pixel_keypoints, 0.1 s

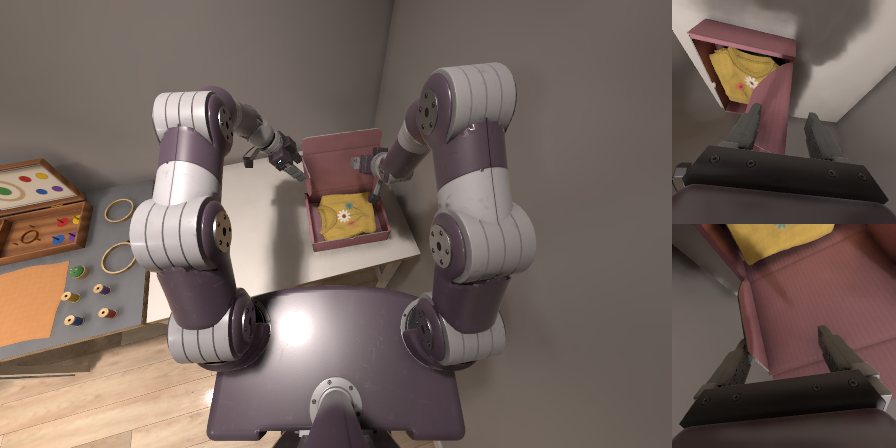R 102 -186 803, -15 -28 95, -99 -2 -16, 91. L -113 -175 819, 47 33 82, -19 -87 46, 62. Base. Head 0 62. Camera 1647, 0 -47 -88

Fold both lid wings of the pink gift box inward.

R544416499548412498516410500 L440386498463404496466431501 B500500500
